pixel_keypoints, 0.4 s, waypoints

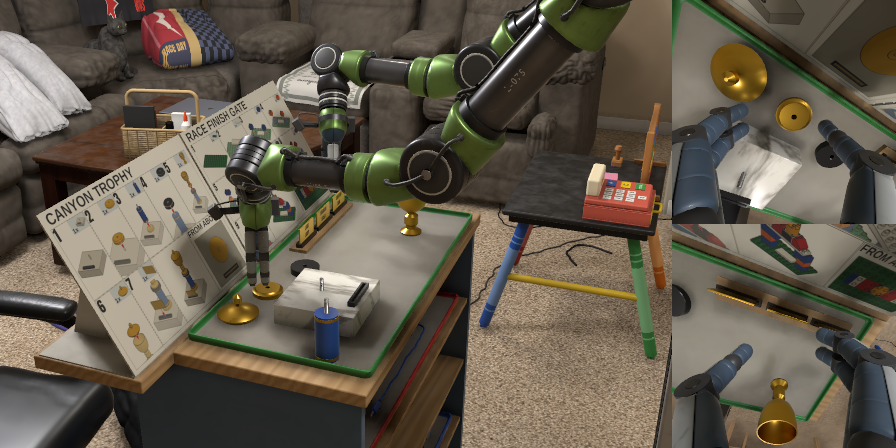R -10 -101 1893, -3 91 41, -4 -42 91, 70, tips 0 -44 146, 12 43 147, -12 43 147. L -142 76 1635, 1 91 41, -8 -40 91, 77, tips 0 47 146, 12 -47 147, -12 -47 147. Base. Camera 1614, -1 -91 -41

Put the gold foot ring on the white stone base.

R496347500494437505494419495t500517498i500487499m500487499 L429486515429556513434590517t500499500i500502500m500502500 B500500500
